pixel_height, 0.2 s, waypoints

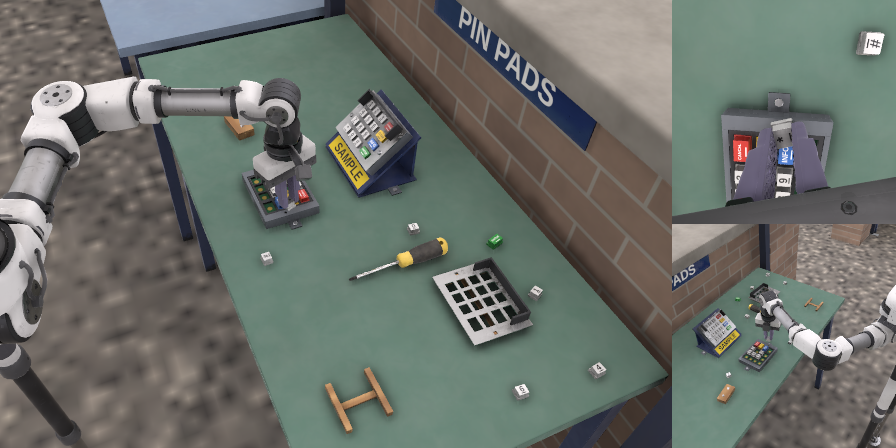R -86 844 850, 2 100 -1, -76 1 -65, 15. Base. Camera 913, 1 73 68, 100 -1 0

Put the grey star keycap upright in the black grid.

R268178069501525500495 B500500500
